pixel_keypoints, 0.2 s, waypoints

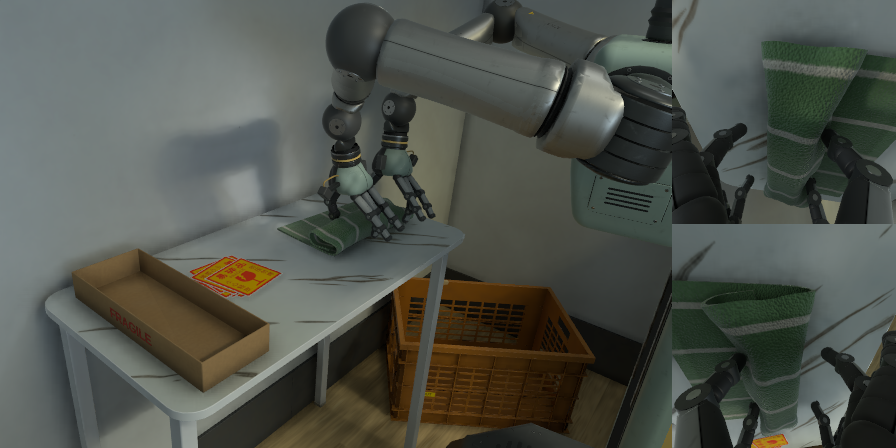R 116 -29 1233, -9 97 24, 80 21 -56, 87, tips 0 -54 145, 23 102 129, 0 51 147, -23 103 129. L 40 3 1149, 13 87 47, -76 -22 61, 86, tips 0 53 145, 23 -103 129, 0 -51 147, -23 -102 130. Base. Camera 516, 6 -91 -41

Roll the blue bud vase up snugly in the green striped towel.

R552395501529467499565479501t500501501i500500500m500500500r500500500 L508415501496485502536501499t500500501i500501501m500500500r500499499 B501500500
